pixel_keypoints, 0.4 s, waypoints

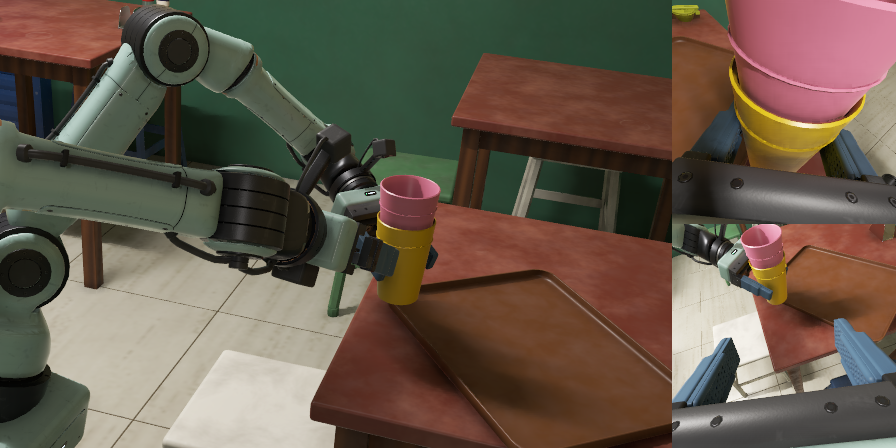R 6 25 913, 35 15 92, 89 24 -38, 94. L 91 51 1177, 46 70 -54, -85 17 -50, 70. Camera 682, 8 -90 -43

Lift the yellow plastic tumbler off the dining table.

R495500549476498541575532556 L520496445520603442569596421
